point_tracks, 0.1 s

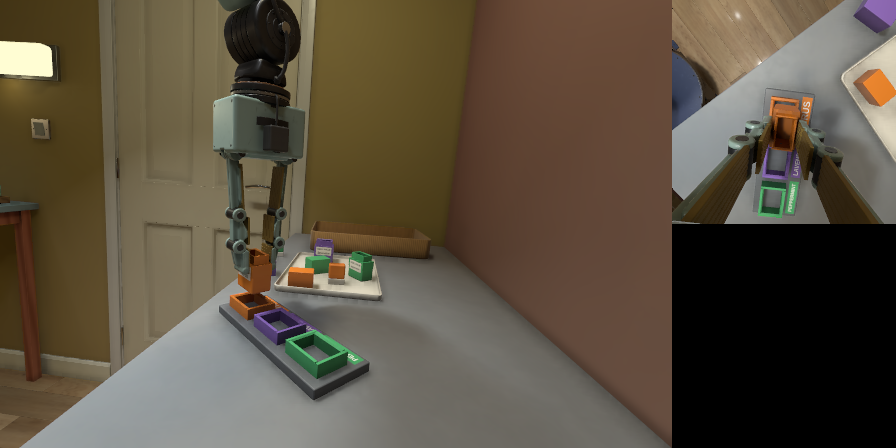R -133 53 523, -7 98 16, 75 -5 66, 34. Base. Camera 252, 8 -99 -15
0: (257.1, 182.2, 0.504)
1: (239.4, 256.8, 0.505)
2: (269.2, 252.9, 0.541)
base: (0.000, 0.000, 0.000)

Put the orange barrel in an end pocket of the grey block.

0: (257.8, 184.8, 0.506)
1: (242.0, 258.7, 0.509)
2: (266.7, 255.6, 0.539)
